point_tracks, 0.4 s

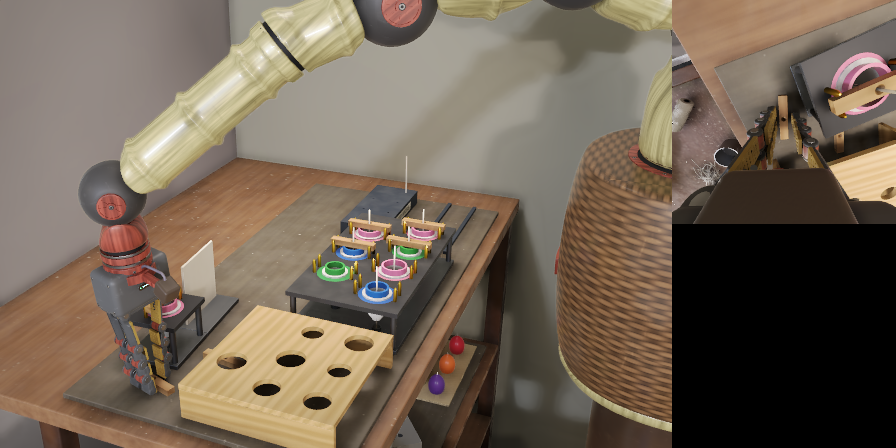R -259 205 1129, 7 88 47, 63 -40 66, 24. Base. Camera 687, 0 -91 -41
0: (135.2, 297.9, 1.072)
1: (138.4, 377.5, 1.114)
2: (162.9, 361.1, 1.144)
base: (0.000, 0.000, 0.000)

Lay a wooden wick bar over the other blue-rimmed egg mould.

0: (135.2, 297.6, 1.072)
1: (142.5, 374.4, 1.119)
2: (158.7, 363.6, 1.138)
